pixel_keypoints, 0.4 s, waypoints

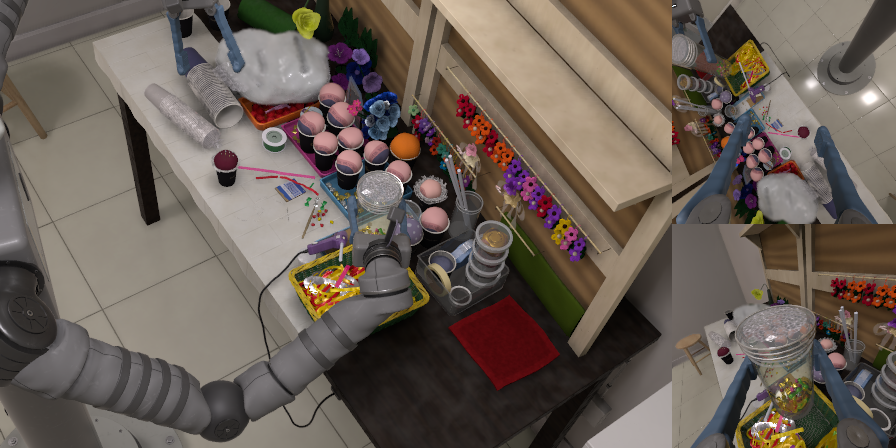R 77 -32 1545, -2 -57 82, 100 5 6, 77. L -238 -302 1541, 18 80 57, -95 -1 31, 100. Camera 2234, 7 -61 -79

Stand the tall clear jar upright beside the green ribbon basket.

R554578547528521544572525543 L357171500346263500403259500
